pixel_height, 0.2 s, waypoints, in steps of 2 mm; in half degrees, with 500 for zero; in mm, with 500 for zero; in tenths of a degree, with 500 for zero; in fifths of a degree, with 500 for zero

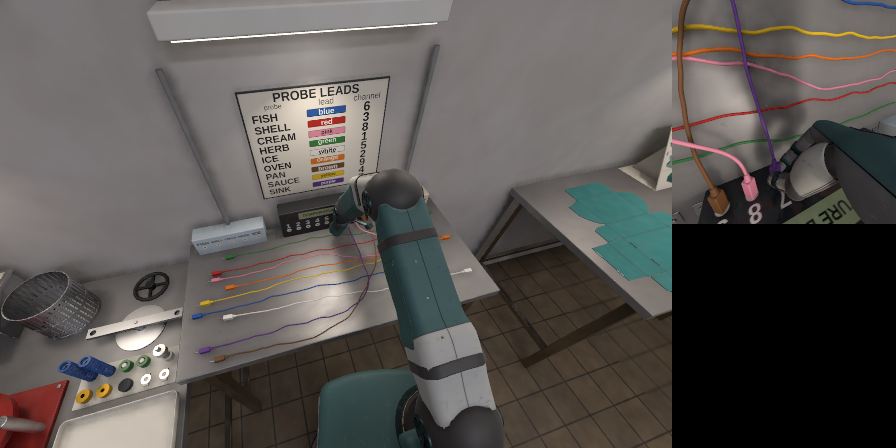R 37 764 696, 32 52 79, -64 73 -23, 0, tips 18 38 124, 16 58 127, 6 45 63. Base. Head 0 48. Camera 1660, 0 74 67, 100 0 0

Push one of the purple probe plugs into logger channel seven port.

R344219450501500500500t503531484i507465481m500500501 B500500500 E500499
